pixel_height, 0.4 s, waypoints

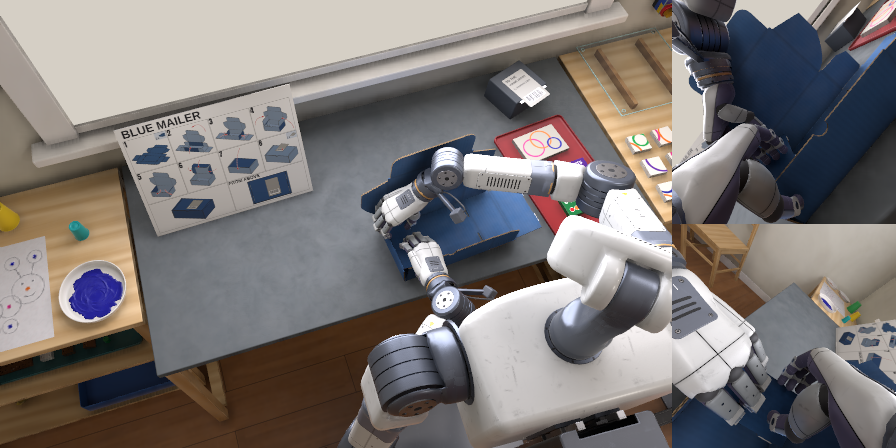R 142 1252 626, 0 100 3, -93 1 -36, 36, tips 15 20 124, 21 71 125, 4 71 125, -12 73 122, -28 76 110. L 193 1289 563, -25 89 37, 10 40 -91, 59, tips 15 -11 124, 21 -85 125, 4 -84 125, -13 -83 121, -28 -81 109. Base. Camera 1349, 0 89 46, 100 0 0

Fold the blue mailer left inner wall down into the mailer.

R400229082500500499502t500500500i500503501m500501501r500500500l500500500 L419259056498500499501t500501500i500501500m500499500r501498500l500495500 B500500500
